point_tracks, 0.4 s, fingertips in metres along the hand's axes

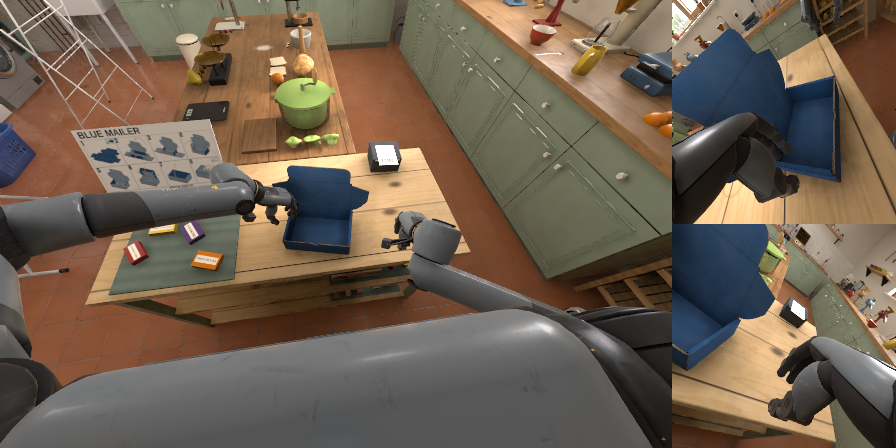R 187 40 647, 1 52 85, 10 -85 52, 33, tips 17 22 124, 26 71 124, 6 72 125, -15 72 121. L -167 -19 715, -6 58 81, -83 42 -36, 33, tips 17 -22 123, 26 -71 125, 6 -72 124, -15 -72 121. Head -8 59. Camera 1493, 0 -52 -86
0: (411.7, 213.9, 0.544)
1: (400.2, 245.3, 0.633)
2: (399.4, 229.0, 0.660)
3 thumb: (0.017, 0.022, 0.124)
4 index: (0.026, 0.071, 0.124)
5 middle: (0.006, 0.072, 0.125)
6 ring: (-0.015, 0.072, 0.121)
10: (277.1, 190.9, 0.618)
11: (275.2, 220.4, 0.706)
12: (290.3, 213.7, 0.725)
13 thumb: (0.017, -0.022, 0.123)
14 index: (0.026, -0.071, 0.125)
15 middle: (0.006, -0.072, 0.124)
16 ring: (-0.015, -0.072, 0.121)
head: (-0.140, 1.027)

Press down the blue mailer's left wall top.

0: (411.6, 214.0, 0.544)
1: (400.2, 245.4, 0.633)
2: (399.3, 229.0, 0.660)
3 thumb: (0.017, 0.022, 0.123)
4 index: (0.026, 0.072, 0.124)
10: (278.9, 191.4, 0.618)
11: (277.4, 223.9, 0.698)
12: (290.0, 214.4, 0.725)
13 thumb: (0.017, -0.022, 0.124)
14 index: (0.026, -0.072, 0.125)
15 middle: (0.006, -0.071, 0.124)
